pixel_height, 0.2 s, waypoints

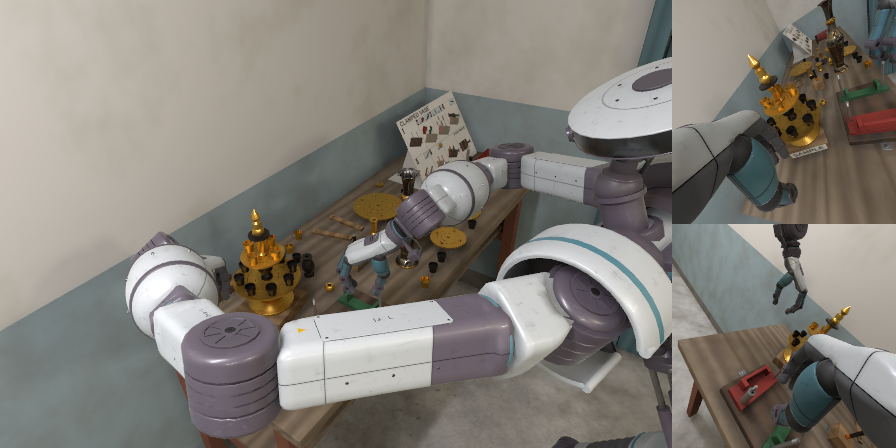R 13 784 886, -6 100 4, -97 -7 22, 36, tips 21 30 153, 30 86 154, 6 86 154. L -343 781 858, 0 100 0, -20 0 -98, 43, tips 21 -26 153, 30 -89 155, 5 -90 155. Base. Camera 983, -4 56 83, 100 7 0

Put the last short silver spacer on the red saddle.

R378274203501511500501t500500500i500499500m500501500 L216301203500500500501t500500500i500500500m500500500 B500500500
